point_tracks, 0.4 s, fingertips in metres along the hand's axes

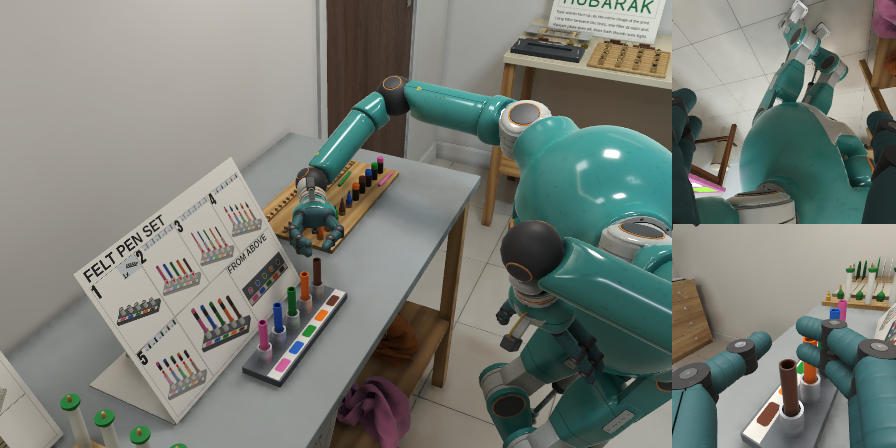R -37 42 1286, 7 57 -82, -100 7 -4, 19, tips 0 -18 146, 12 17 147, -12 17 147. L 305 172 954, 31 60 74, -68 -40 61, 126, tips 0 75 145, 12 -74 147, -12 -74 147. Base. Camera 888, 0 -83 -56
0: (312.9, 210.5, 1.384)
1: (325.7, 243.7, 1.287)
2: (305.9, 245.1, 1.285)
3 thumb: (0.000, -0.018, 0.146)
4 index: (0.012, 0.017, 0.147)
5 middle: (-0.012, 0.017, 0.147)
10: (538.7, 299.1, 0.866)
11: (503.2, 317.1, 0.999)
12: (592.2, 368.5, 0.910)
13 thumb: (0.000, 0.075, 0.145)
14 index: (0.012, -0.074, 0.147)
15 middle: (-0.012, -0.074, 0.147)
base: (0.000, 0.000, 0.000)

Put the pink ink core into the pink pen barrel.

0: (317.5, 182.6, 1.429)
1: (349.0, 217.6, 1.351)
2: (306.3, 223.2, 1.339)
3 thumb: (0.000, -0.047, 0.146)
4 index: (0.012, 0.046, 0.147)
5 middle: (-0.012, 0.046, 0.147)
10: (538.8, 298.9, 0.866)
11: (503.3, 317.0, 0.999)
12: (592.3, 368.4, 0.910)
